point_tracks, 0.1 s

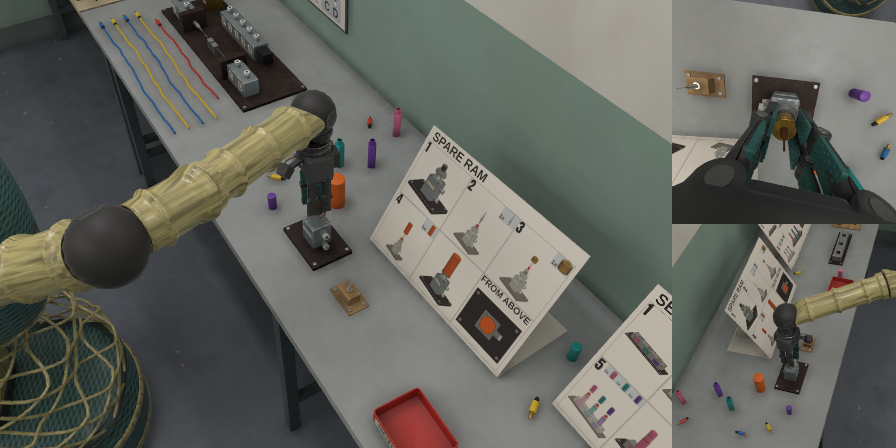R -42 -50 1398, 0 68 74, -35 -69 63, 25. Base. Camera 1130, 0 -68 -74
0: (313.6, 156.9, 1.310)
1: (318.6, 206.6, 1.384)
2: (311.6, 192.5, 1.412)
base: (0.000, 0.000, 0.000)

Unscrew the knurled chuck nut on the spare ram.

0: (313.8, 156.6, 1.310)
1: (321.8, 203.6, 1.389)
2: (308.7, 194.7, 1.407)
